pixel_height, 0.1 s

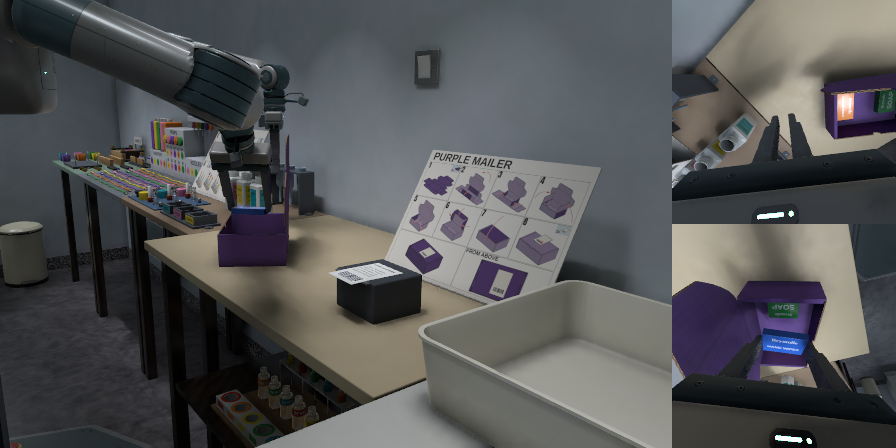R -204 250 1302, 3 86 50, -100 -2 8, 78. L -176 205 1619, 0 100 1, 6 1 -100, 18. Base. Camera 386, 0 22 98, 100 0 0

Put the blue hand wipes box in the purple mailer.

R252220086504489499497 L274168182 B500500500
